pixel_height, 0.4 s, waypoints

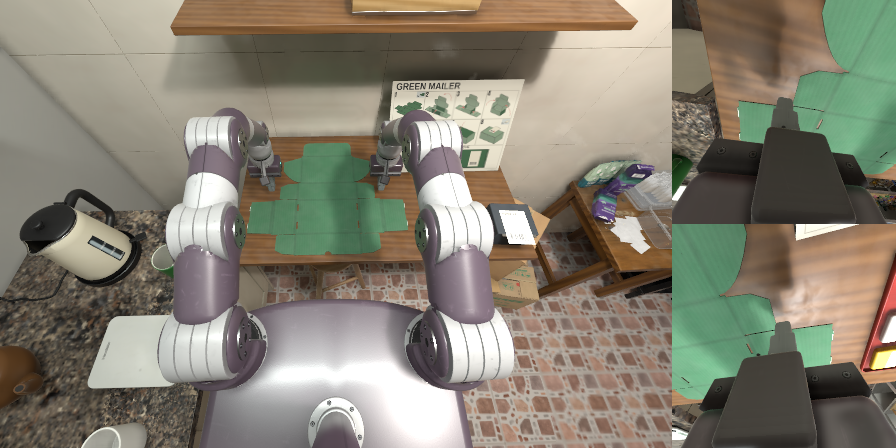R 153 741 576, 0 100 -1, 100 0 1, 0. L -217 738 569, 0 100 -1, 100 0 2, 0. Base. Head 0 60. Camera 791, 0 87 50, 100 0 0

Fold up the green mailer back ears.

R378188026500499500500 L274190025500499500500 B500500500
